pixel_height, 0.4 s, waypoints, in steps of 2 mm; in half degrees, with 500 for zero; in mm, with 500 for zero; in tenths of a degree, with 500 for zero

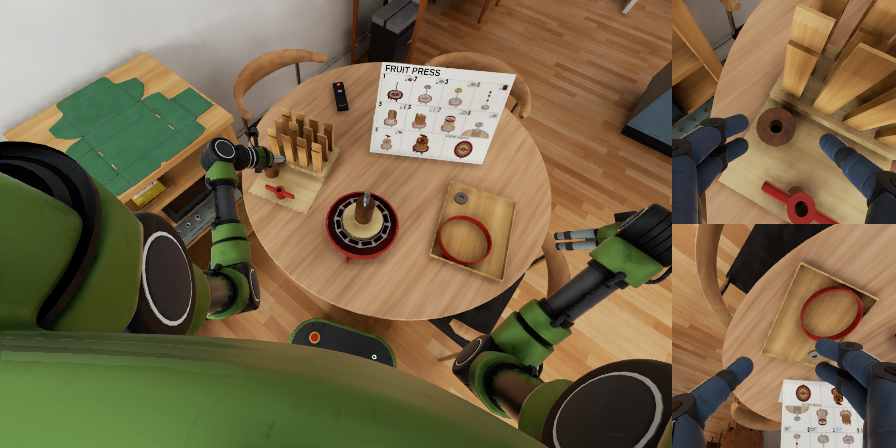R 553 619 251, -3 95 32, -100 0 -9, 55, tips 0 -36 145, 12 36 147, -12 35 147. L -226 774 598, 0 81 58, 100 -1 0, 63, tips 0 40 145, 12 -39 146, -12 -39 146. Base. Camera 1619, 0 91 43, 100 0 0

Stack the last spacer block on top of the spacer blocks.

R576239500500500500501t500499500i500500500m500500500 L267160404500493501501t500500500i500500500m500500500 B500500500
